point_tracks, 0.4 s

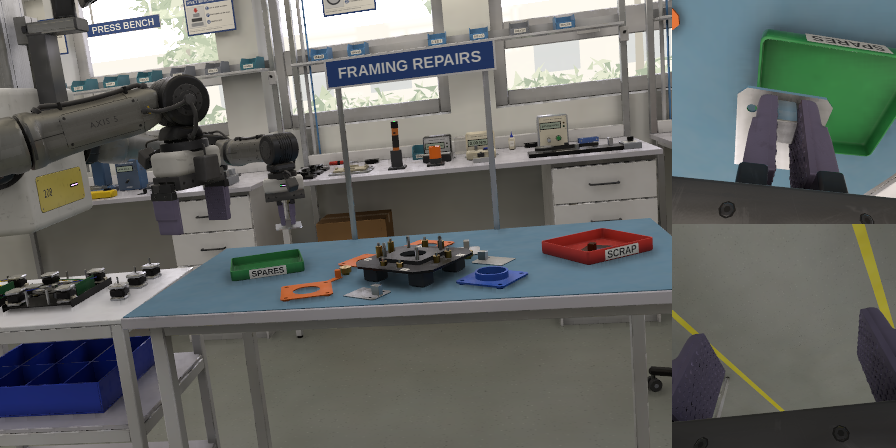R -208 -7 1057, 12 98 18, 52 -21 83, 94. L -117 -12 1736, 11 98 17, -99 13 -7, 13. Base. Camera 412, -12 -98 -18
0: (182.3, 137.2, 1.036)
1: (167.5, 226.4, 1.010)
2: (220.0, 210.3, 1.105)
10: (280.8, 169.3, 1.716)
11: (280.2, 219.0, 1.735)
12: (293.6, 217.3, 1.738)
base: (0.000, 0.000, 0.000)

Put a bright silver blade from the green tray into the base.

0: (182.7, 137.2, 1.036)
1: (167.9, 226.4, 1.010)
2: (220.3, 210.3, 1.105)
10: (281.0, 169.1, 1.716)
11: (283.1, 218.5, 1.736)
12: (291.2, 217.4, 1.737)
base: (0.109, -0.016, -0.055)
